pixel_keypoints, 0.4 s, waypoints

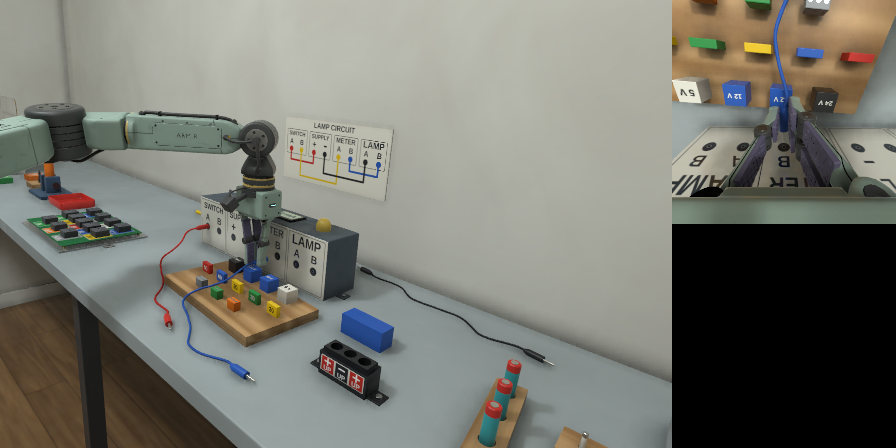R -165 68 893, -7 95 30, -76 -24 61, 10. Base. Camera 392, 9 -96 -27

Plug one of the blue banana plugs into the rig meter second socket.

R423465504426549507420545500 B500500500
